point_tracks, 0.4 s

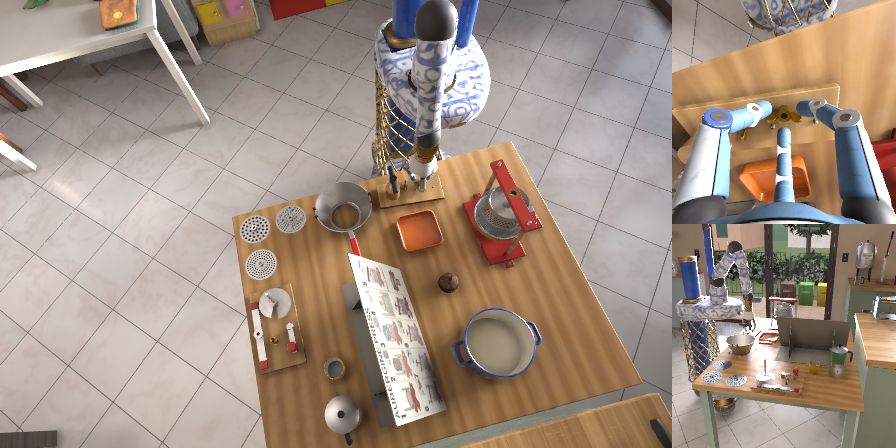R 289 -148 1398, 11 41 91, 84 44 -30, 34, tips 0 -25 146, 22 12 147, -21 12 146. Base. Camera 1264, -11 -42 -90
0: (422.5, 160.4, 1.289)
1: (412.5, 176.5, 1.406)
2: (426.7, 182.9, 1.390)
3: (0.000, -0.025, 0.146)
4: (0.022, 0.012, 0.147)
5: (-0.021, 0.012, 0.146)
base: (0.000, 0.000, 0.000)

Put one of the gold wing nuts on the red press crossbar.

0: (422.3, 161.8, 1.297)
1: (414.8, 178.9, 1.410)
2: (423.7, 182.9, 1.400)
3: (0.000, -0.016, 0.145)
4: (0.013, 0.007, 0.145)
5: (-0.013, 0.007, 0.144)
